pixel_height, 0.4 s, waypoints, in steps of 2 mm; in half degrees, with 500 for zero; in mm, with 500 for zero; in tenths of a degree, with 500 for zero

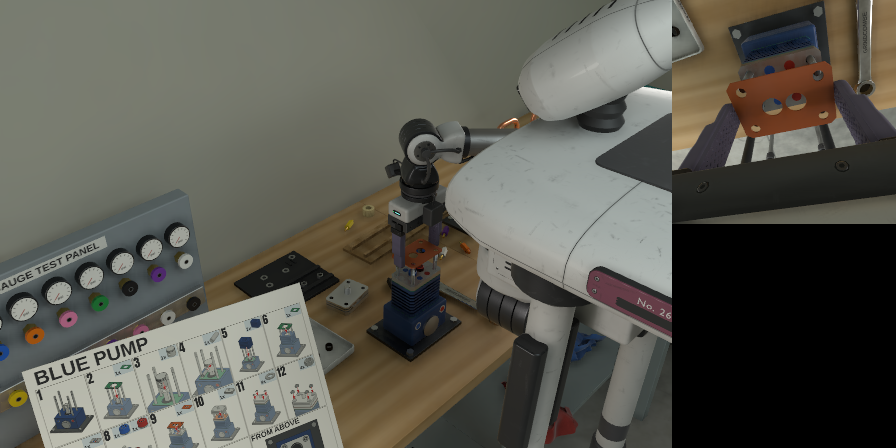R 127 735 1042, 0 100 0, 74 -1 67, 85. Base. Camera 1751, -2 54 84, 100 3 0

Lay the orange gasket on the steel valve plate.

R416252504499500500496 B500500500
